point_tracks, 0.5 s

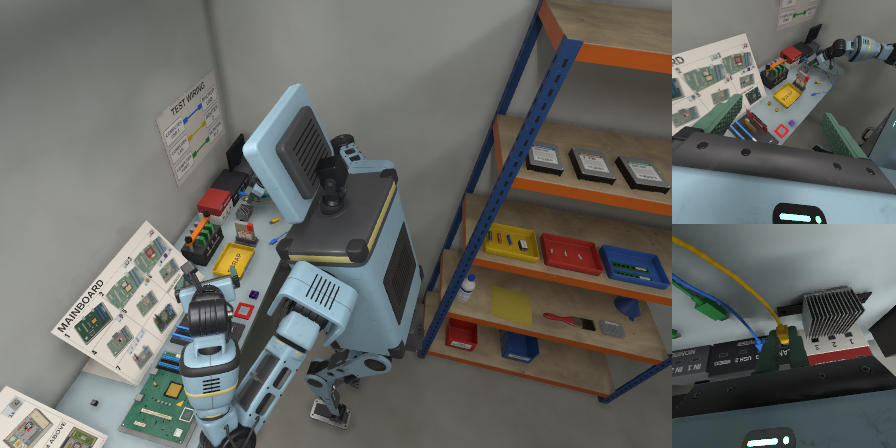R -382 -112 1652, -58 52 63, -14 70 -70, 14. L -317 132 922, -32 -25 91, 94 -23 26, 110. Base. Camera 1174, 5 -70 -72
0: (261.6, 182.1, 1.577)
1: (250.3, 195.5, 1.664)
2: (248.1, 200.4, 1.640)
10: (207.3, 297.0, 0.812)
11: (233.6, 269.3, 0.939)
12: (179.7, 283.3, 0.904)
base: (0.000, 0.000, 0.000)

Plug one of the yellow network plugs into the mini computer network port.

0: (257.1, 185.0, 1.588)
1: (246.3, 198.3, 1.674)
2: (244.6, 201.1, 1.660)
10: (207.3, 297.0, 0.812)
11: (233.6, 269.3, 0.938)
12: (179.7, 283.3, 0.904)
